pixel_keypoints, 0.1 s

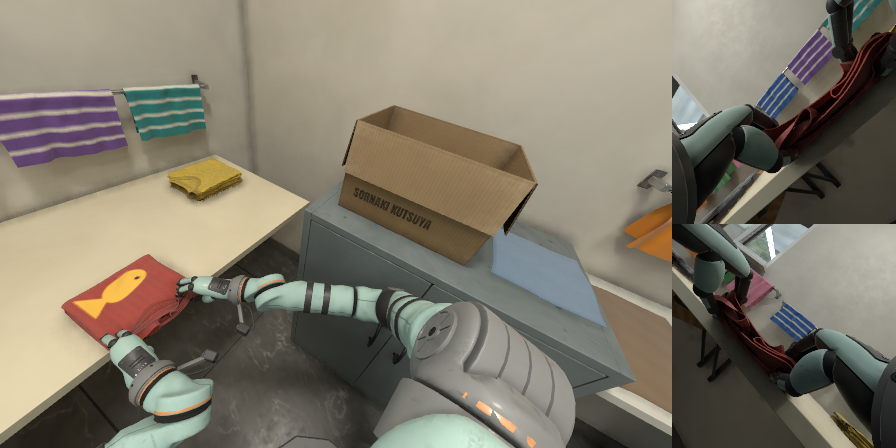R -352 171 527, -84 38 38, -54 -66 -52, 4, tips 13 34 103, 18 51 105, 4 50 105. L -412 233 436, -78 18 60, 45 83 32, 4, tips 13 -34 103, 17 -50 106, 3 -50 105. Base. Head -49 31. Camera 1282, 18 -75 -64

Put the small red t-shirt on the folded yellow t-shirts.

R381577467350602465344597472t502514494i499487495m500492496 L296686453285676460278666464t501486494i499515494m500508496 B500500500
